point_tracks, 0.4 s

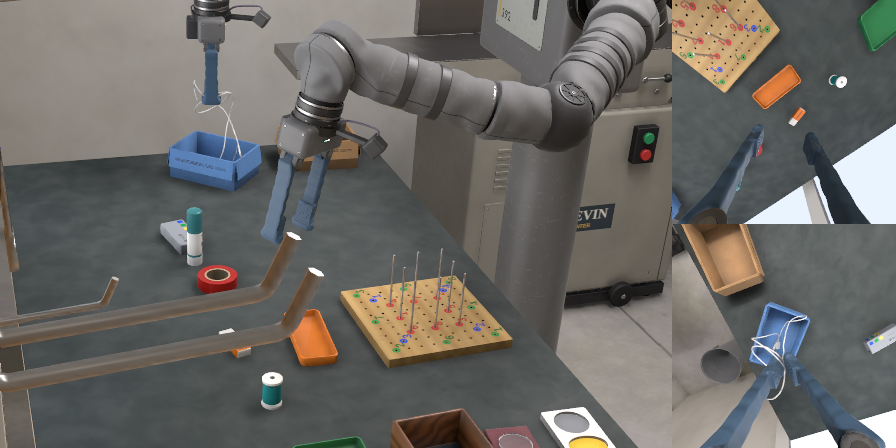R -232 -236 2082, -5 89 45, 10 45 -89, 1. L -66 0 1582, -24 88 40, -53 23 -82, 62. Camera 899, 5 -89 -45
0: (210.5, 33.5, 2.028)
1: (210.3, 94.1, 2.091)
2: (210.3, 97.9, 2.073)
10: (308.0, 145.7, 1.534)
11: (271.4, 229.7, 1.549)
12: (304.0, 216.6, 1.616)

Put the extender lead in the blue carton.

0: (192.1, 49.8, 2.047)
1: (192.4, 109.4, 2.109)
2: (192.3, 113.3, 2.092)
10: (307.8, 145.9, 1.534)
11: (271.2, 230.0, 1.548)
12: (303.8, 216.8, 1.616)
